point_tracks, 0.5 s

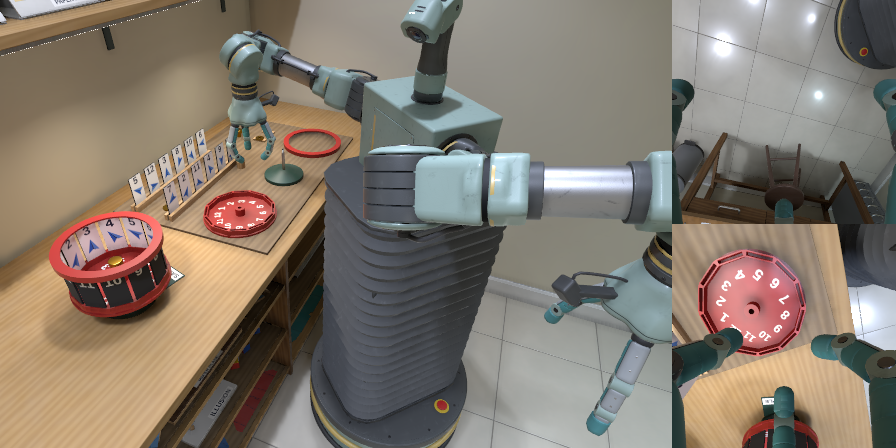R -217 -181 1098, -3 80 60, 34 58 -74, 57, tips 0 -44 147, 28 16 147, -28 16 147. L 316 163 495, -3 79 61, -43 -56 71, 142, tips 0 82 147, 71 -41 147, -71 -41 147. Base. Camera 759, 3 -79 -61
0: (245.5, 106.8, 1.025)
1: (247.3, 145.2, 1.126)
2: (253.0, 159.0, 1.069)
3: (0.000, -0.044, 0.147)
4: (0.028, 0.016, 0.147)
5: (-0.028, 0.016, 0.147)
10: (660.5, 292.2, 0.422)
11: (553.8, 314.5, 0.552)
12: (679.3, 428.0, 0.437)
13: (0.000, 0.082, 0.147)
14: (0.071, -0.041, 0.147)
15: (-0.071, -0.041, 0.147)
base: (0.000, 0.000, 0.000)

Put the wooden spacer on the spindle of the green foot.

0: (239.8, 108.5, 1.186)
1: (243.4, 145.1, 1.271)
2: (244.6, 150.2, 1.247)
3: (0.000, -0.019, 0.142)
4: (0.004, 0.003, 0.138)
5: (-0.004, 0.003, 0.138)
10: (660.1, 291.4, 0.422)
11: (553.6, 314.0, 0.552)
12: (679.1, 427.2, 0.437)
